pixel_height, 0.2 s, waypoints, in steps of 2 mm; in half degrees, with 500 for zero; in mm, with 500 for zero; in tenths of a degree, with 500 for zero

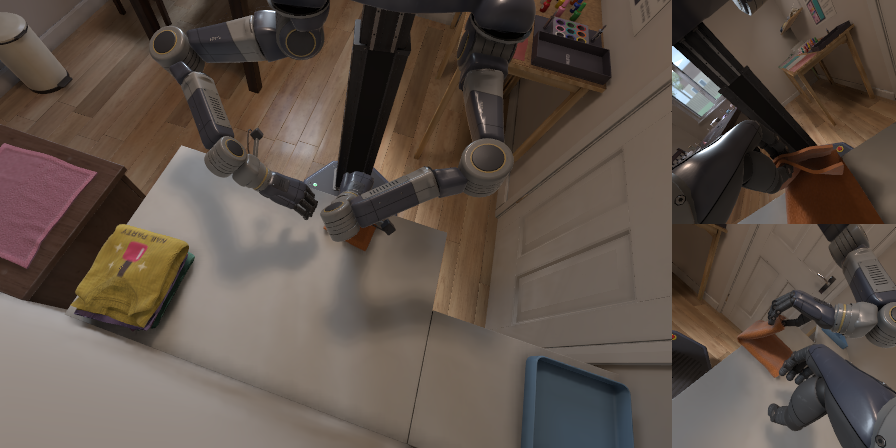R -48 744 391, 17 98 -3, 97 -17 -17, 44, tips 15 17 124, 21 76 125, 4 76 125, -13 77 122, -27 80 109. L 125 742 423, 11 95 28, -33 30 -90, 0, tips 16 -42 122, 21 -58 126, 4 -57 125, -13 -52 122, -27 -53 109. Base. Camera 1615, 7 91 41, 100 -7 0

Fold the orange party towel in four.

R297203435500500500501t500500500i500500500m500499500r500500500l500500500 L360195436500500500499t500489496i500509496m500503498r500500500l500500500 B500500500
